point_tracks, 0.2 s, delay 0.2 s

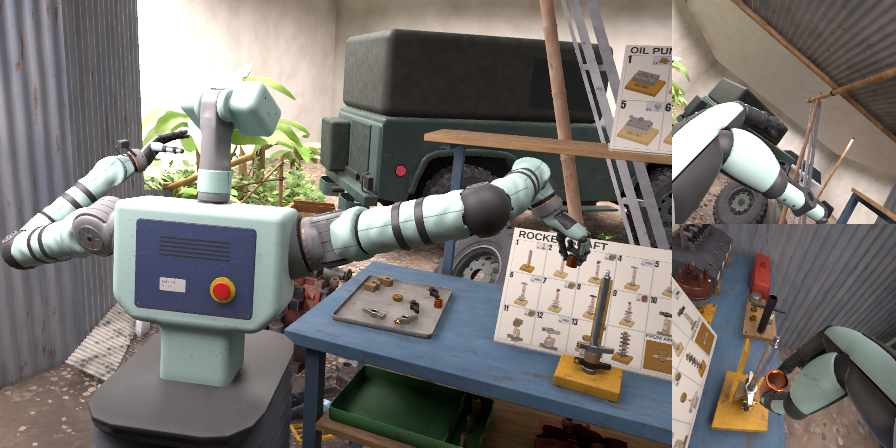R 511 76 1209, 20 85 48, 60 28 -75, 10, tips 13 22 104, 13 52 105, 5 37 53. L -420 -224 1539, 99 -11 4, 10 60 -79, 81, tips 13 10 103, 18 -89 104, 3 -89 105. Base. Camera 633, 5 -96 -26
0: (572.7, 210.0, 1.151)
1: (566.4, 255.9, 1.220)
2: (579.1, 260.5, 1.198)
3: (0.013, 0.022, 0.104)
4: (0.013, 0.052, 0.105)
5: (0.005, 0.037, 0.053)
10: (137.5, 145.8, 1.535)
11: (179.5, 150.3, 1.499)
12: (183.7, 132.5, 1.579)
13: (0.013, 0.010, 0.103)
14: (0.018, -0.089, 0.104)
15: (0.003, -0.089, 0.105)
base: (0.000, 0.000, 0.000)

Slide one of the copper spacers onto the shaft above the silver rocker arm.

0: (604.0, 206.6, 1.116)
1: (602.0, 254.7, 1.179)
2: (611.3, 257.4, 1.164)
3: (0.014, 0.033, 0.101)
4: (0.014, 0.041, 0.102)
10: (137.5, 145.8, 1.534)
11: (179.5, 150.2, 1.499)
12: (183.8, 132.5, 1.579)
